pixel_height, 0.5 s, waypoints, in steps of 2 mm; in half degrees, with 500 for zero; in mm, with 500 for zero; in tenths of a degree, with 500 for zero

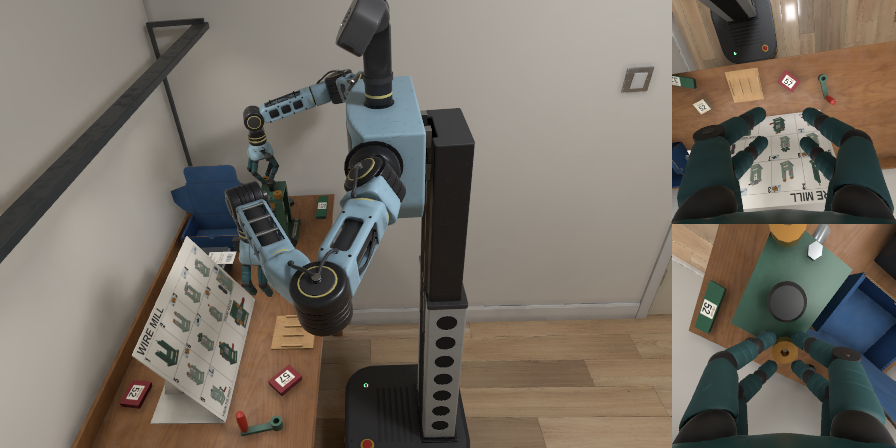R -326 884 1510, 0 100 0, -87 0 -49, 15, tips 19 -16 131, 19 15 132, -19 16 131, -19 -16 131. L -225 756 823, 1 100 0, -19 0 -98, 37, tips 19 27 131, 19 -26 131, -19 -26 131, -19 26 131. Base. Camera 1897, -5 59 80, 100 8 0

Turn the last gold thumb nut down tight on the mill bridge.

R264177502501439500490t500505500i500494500m500494500r500506500 L264281571500500500501i500500500m500500500r500499500 B500500500
